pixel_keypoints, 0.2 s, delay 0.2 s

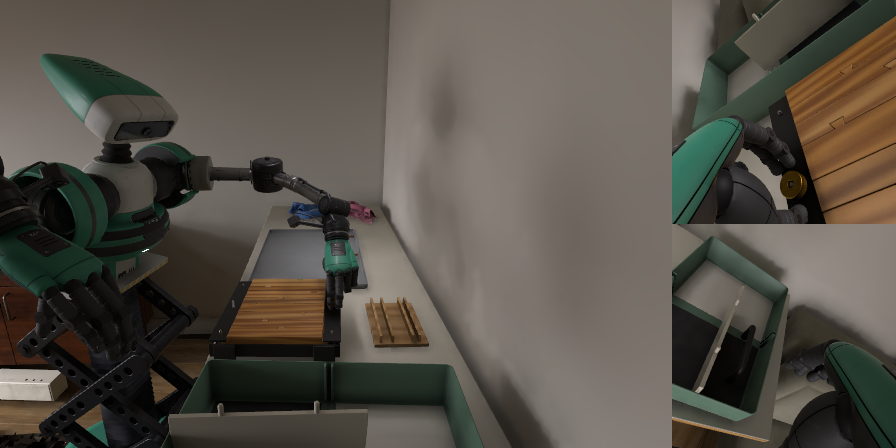R -298 129 481, -1 95 30, 98 7 -18, 96, tips 15 -12 123, 21 106 124, 4 106 125, -13 107 122, -28 104 102. L -6 176 959, 0 96 29, -12 -29 95, 37, tips 15 -21 124, 24 -73 126, 6 -73 125, -10 -41 63, -22 -40 57. Base. Camera 566, 0 -95 -30

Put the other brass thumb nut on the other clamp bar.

Rt500500500i500500500r500500500 L496537499495599502498618495i500500500m500501500r500501503l500500501 B500500500
